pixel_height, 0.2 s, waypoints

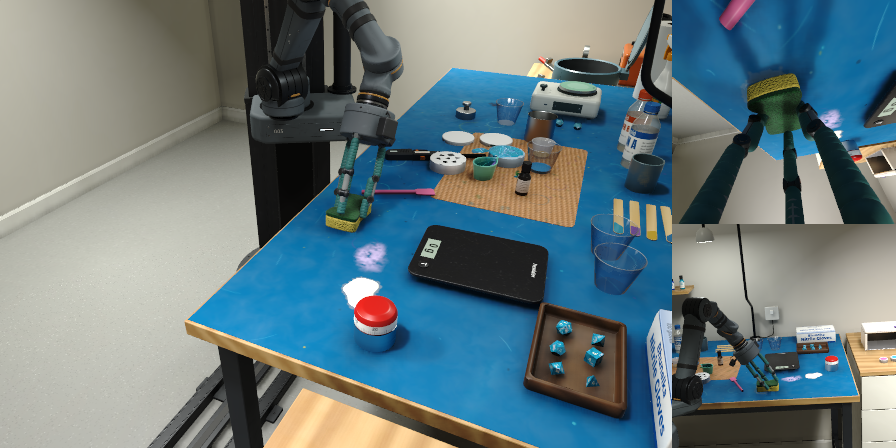R 22 511 888, -23 85 -47, 97 26 0, 48. Base. Camera 543, 0 53 85, 100 0 0

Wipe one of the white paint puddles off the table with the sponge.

R357207032499500501499 B500500500
